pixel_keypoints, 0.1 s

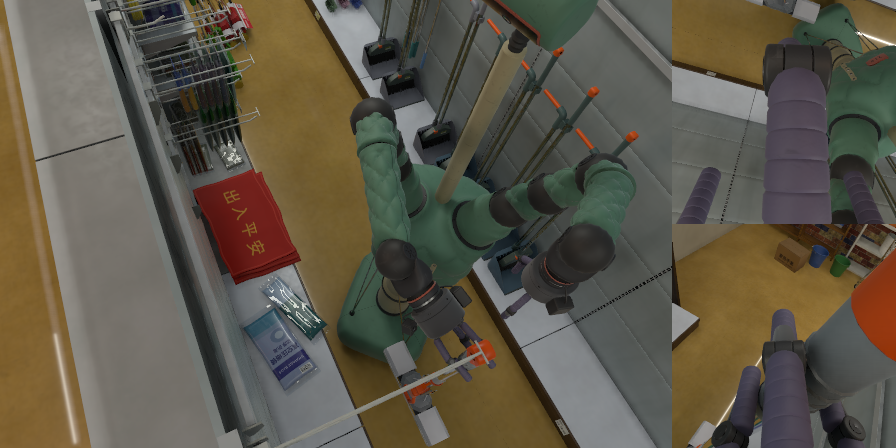R 258 256 883, 61 79 2, -25 22 -94, 44. L 373 149 960, -5 46 89, -93 -35 12, 102. Camera 1564, 5 -46 -89

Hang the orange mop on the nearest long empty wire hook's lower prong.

R596633494635697493636720504 L712577500655593500715626500
